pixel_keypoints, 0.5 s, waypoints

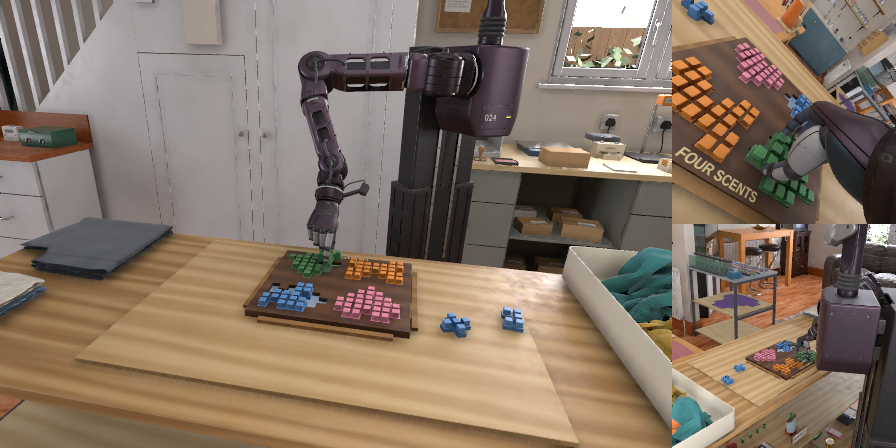R -17 66 894, -3 93 37, -19 36 -92, 30, tips 13 9 105, 13 65 105, 6 38 52, -8 35 47, -18 34 43. Base. Camera 444, 3 -93 -36

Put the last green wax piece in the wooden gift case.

R493475503493545495490554511t501513499i501487498m500500500r500499500l500500500 B500500500
